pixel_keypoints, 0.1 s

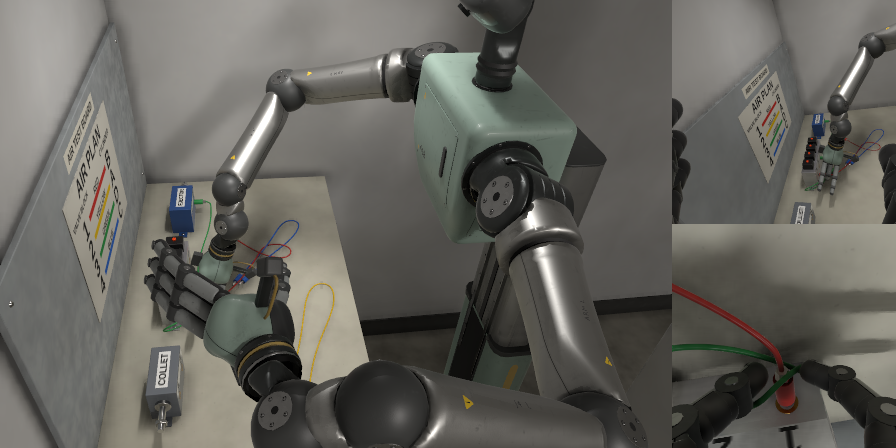R -323 185 1355, -38 80 47, 14 55 -82, 21, tips 0 -20 145, 23 102 130, 0 18 146, -23 102 130. L -132 53 647, -42 -51 75, 85 7 53, 126, tips 0 76 145, 23 -74 147, 0 -74 147, -23 -74 147. Base. Camera 1939, 5 -78 -63

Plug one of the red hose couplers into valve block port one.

R382555501369605499368618503t500502500i500500500m500498499r500500499 L418668500442569500323564500 B500500500
